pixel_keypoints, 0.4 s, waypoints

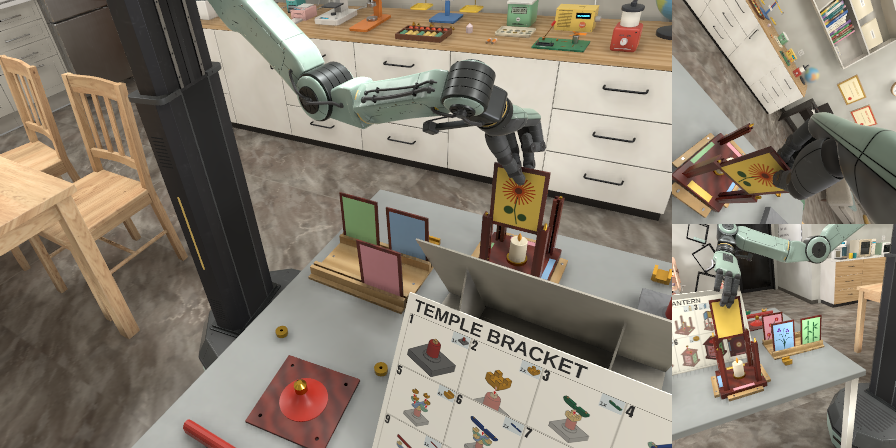R 354 -98 967, 43 80 42, 53 -59 61, 0, tips 19 45 148, 30 63 150, 9 64 149, -14 52 68. Base. Camera 824, -11 -79 -60

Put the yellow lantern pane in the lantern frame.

R661390545t501512497i499494497m499495497r500500500
